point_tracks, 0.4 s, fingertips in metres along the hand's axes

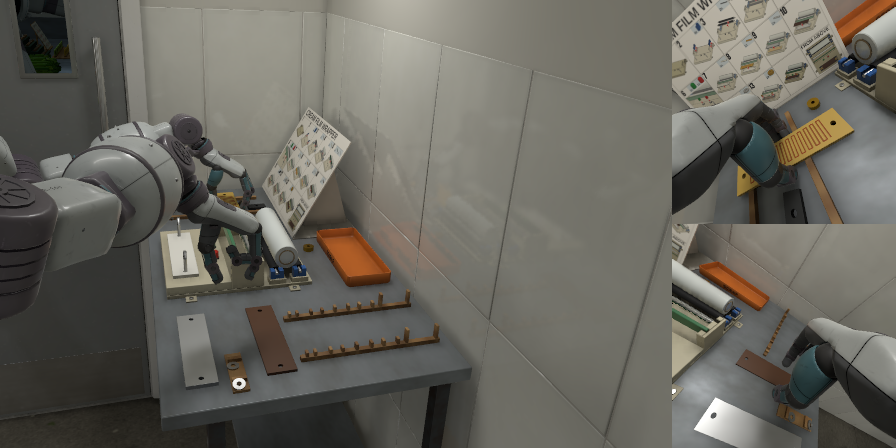R -192 91 1133, -4 92 39, 95 -8 29, 23, tips 21 28 153, 22 88 155, 9 54 93. L -313 -59 1773, -5 92 39, -96 7 -29, 52, tips 21 -20 153, 33 -93 155, 9 -92 154. Base. Camera 1476, 5 -92 -39
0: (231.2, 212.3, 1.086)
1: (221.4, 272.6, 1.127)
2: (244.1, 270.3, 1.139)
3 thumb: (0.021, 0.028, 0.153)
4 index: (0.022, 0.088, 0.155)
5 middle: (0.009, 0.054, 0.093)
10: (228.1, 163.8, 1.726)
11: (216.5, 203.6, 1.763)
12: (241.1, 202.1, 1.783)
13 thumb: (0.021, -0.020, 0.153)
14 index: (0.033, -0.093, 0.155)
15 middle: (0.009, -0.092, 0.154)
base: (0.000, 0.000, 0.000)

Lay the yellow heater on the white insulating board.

0: (231.2, 212.3, 1.086)
1: (221.2, 272.7, 1.127)
2: (244.3, 270.3, 1.139)
4 index: (0.022, 0.087, 0.155)
5 middle: (0.009, 0.055, 0.092)
10: (228.1, 161.3, 1.723)
11: (219.3, 201.0, 1.762)
12: (238.3, 199.9, 1.778)
13 thumb: (0.023, -0.048, 0.148)
14 index: (0.032, -0.080, 0.152)
15 middle: (0.009, -0.078, 0.150)
